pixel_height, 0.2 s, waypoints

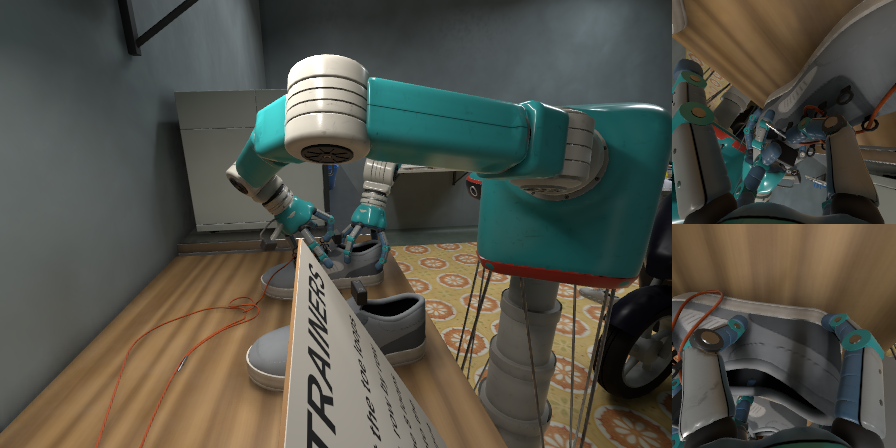R 47 311 697, -26 92 -31, 81 3 -58, 91, tips 0 -57 123, 59 0 123, 0 48 123, -54 0 123. L -34 255 652, 59 78 21, -78 62 -10, 12, tips 0 12 110, 94 0 110, 0 -14 110, -93 0 112. Base. Camera 364, -1 30 95, 100 3 0

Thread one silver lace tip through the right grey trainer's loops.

R359258053499501499485t500536494i453487491m497466491r548488486 L326248099507501501501t500501502i501500499m500501501r497500497 B500500500
